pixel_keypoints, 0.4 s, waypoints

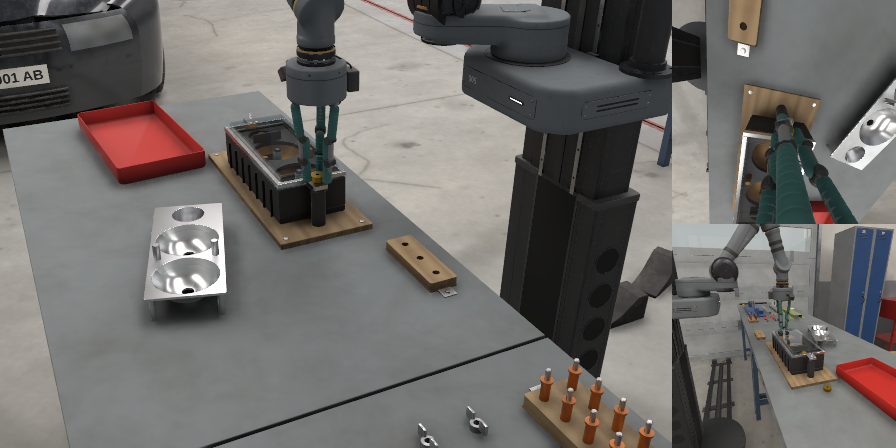R -32 -91 1316, 0 88 47, -17 47 -87, 25. Base. Camera 667, 0 -88 -48

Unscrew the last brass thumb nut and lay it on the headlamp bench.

R481325499481416497483429502 B500501500
